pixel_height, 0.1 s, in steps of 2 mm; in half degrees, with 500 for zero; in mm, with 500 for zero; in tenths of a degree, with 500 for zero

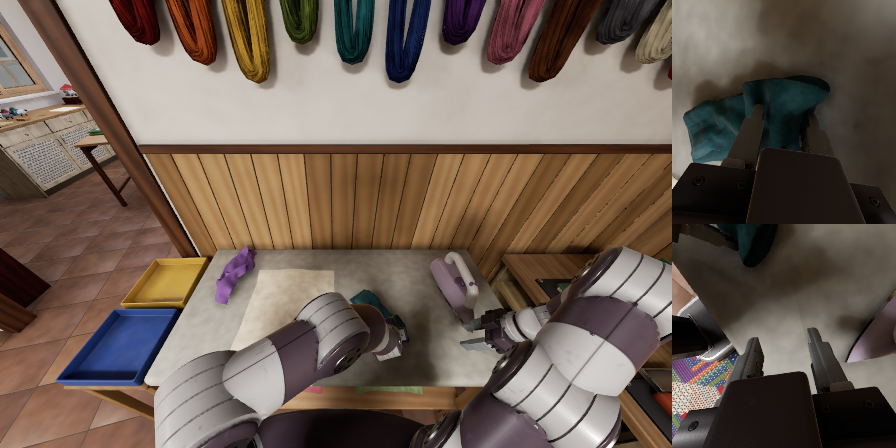R 382 664 299, -45 86 23, 47 1 88, 50. L 184 738 346, 30 81 50, 16 47 -87, 42. Base. Camera 1627, 0 63 78, 100 0 0

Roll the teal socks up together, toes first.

R467335481500500500500 L391330444510500502498 B500500500
